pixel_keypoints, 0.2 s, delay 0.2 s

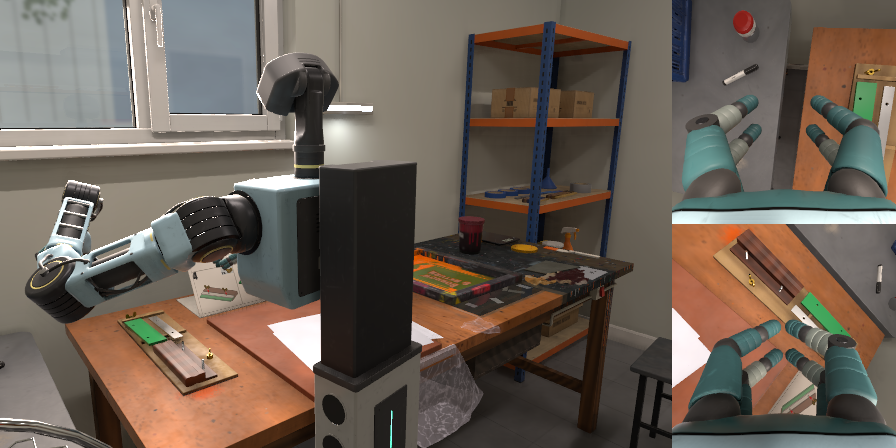R -312 105 1316, -33 88 -34, -94 -31 11, 3, tips 19 -11 130, 19 9 129, -19 9 129, -19 -9 129. L -662 122 1178, -41 82 40, 70 0 72, 53, tips 19 35 131, 19 -34 131, -19 -34 131, -19 34 131. Base. Camera 574, 0 -98 -21

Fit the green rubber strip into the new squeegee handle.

R380545417381615423368614418t500496501i500505502m500505502r500495502 L280539588295600570262608573t500500500i500500500m500500500r500500500 B500500500
